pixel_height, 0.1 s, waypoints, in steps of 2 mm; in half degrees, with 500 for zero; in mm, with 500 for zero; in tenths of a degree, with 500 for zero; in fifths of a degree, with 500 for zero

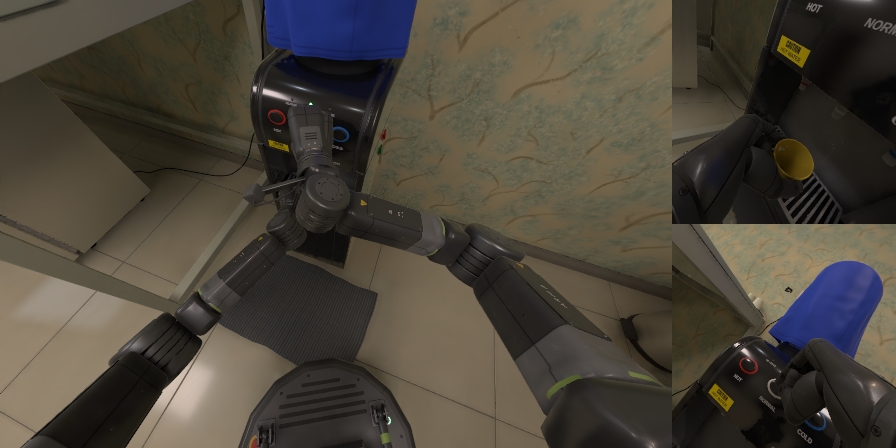R -61 300 418, -14 57 81, -10 -82 56, 0, tips 21 44 81, 17 48 125, 6 44 75, -10 41 67, -22 39 59. L -56 533 457, 56 50 66, 76 -1 -64, 37, tips 15 -7 125, 15 -75 126, 6 -42 66, -10 -41 61, -21 -40 55. Base. Head -8 38. Camera 1116, 4 85 53, 100 -5 0

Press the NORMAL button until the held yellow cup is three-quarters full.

R302127406500500500500t500500500i500500500m500500500r500499500l500500501 L314178292500500500485t500497499i500503499m500500500r500500500l500500500 B500500500 E501500
